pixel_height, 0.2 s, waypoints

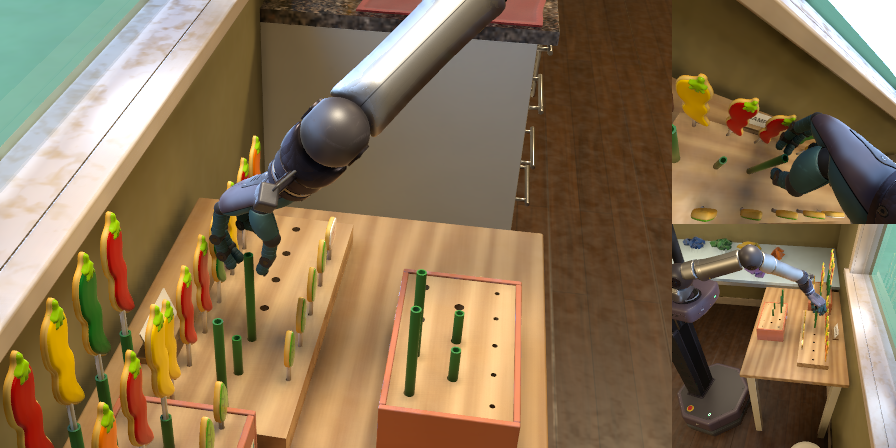R -99 702 960, 0 100 0, -88 0 47, 25, tips 15 27 124, 23 67 125, 6 67 125, -10 40 66, -22 39 59. Base. Camera 863, 1 56 83, 100 -2 0

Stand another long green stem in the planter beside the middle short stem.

R247273140500500500500t500500500i501500500m500499500r500500500l500500500 B500500500
